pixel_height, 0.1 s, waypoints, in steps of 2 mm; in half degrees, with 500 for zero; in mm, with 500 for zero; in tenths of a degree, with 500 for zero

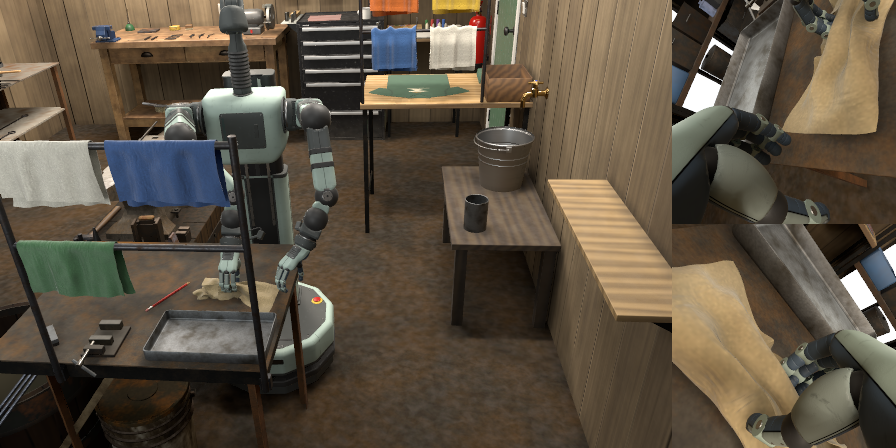R -347 978 1449, 0 100 -1, -11 -1 -99, 30, tips 13 15 104, 18 56 104, 4 59 104, -10 64 102. L -173 948 1412, 0 100 -1, 76 0 65, 58, tips 12 -5 105, 18 -75 106, 3 -75 105, -11 -75 102. Base. Camera 1724, -2 47 88, 100 4 0

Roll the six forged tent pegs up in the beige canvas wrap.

R234283375500500500484t501509498i500493499m500493500r500499500 L294280387496507506492t501492500i500504500m500503500r500502500 B500500500
